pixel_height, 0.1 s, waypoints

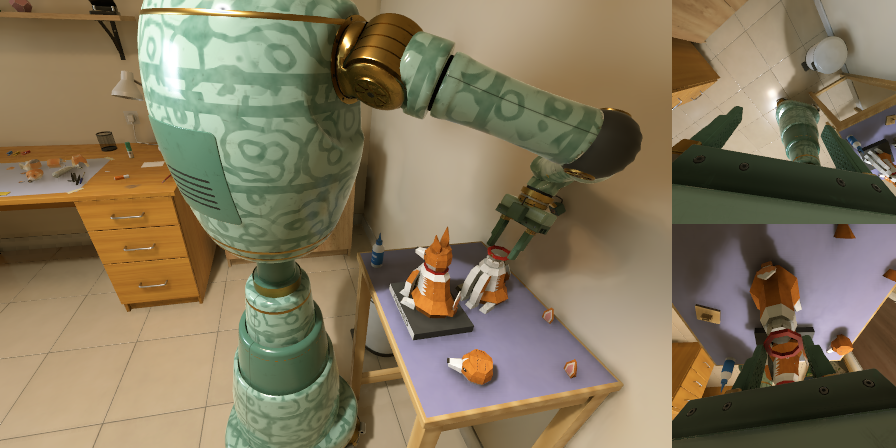R 418 446 623, -34 93 -16, 43 0 -90, 51. L -73 241 1143, 0 100 0, 81 0 -58, 110. Base. Camera 606, 1 53 85, 100 -3 0

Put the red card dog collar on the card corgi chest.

R501249155500500500499 L312107366 B500500500
